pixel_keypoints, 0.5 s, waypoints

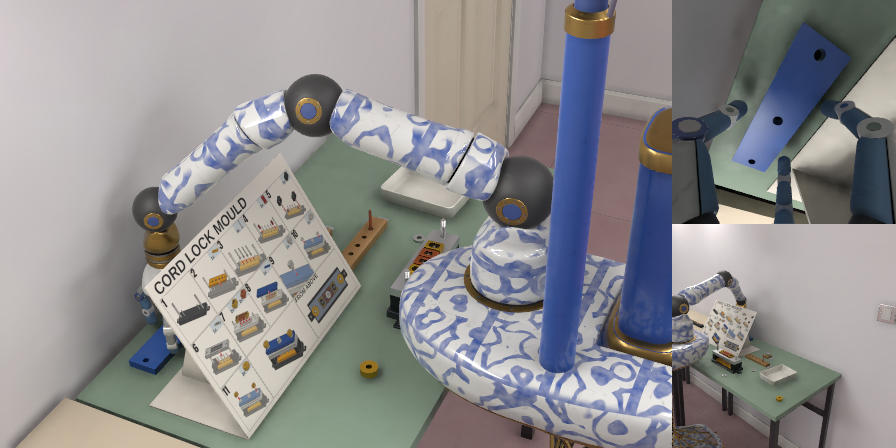R -284 181 1822, 5 82 57, 89 23 -40, 92, tips 0 -54 147, 47 27 147, -47 27 146. Base. Camera 1209, -5 -82 -57

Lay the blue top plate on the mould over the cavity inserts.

R332582505315646505369674504t500500500i500500500m500500500 B500500500
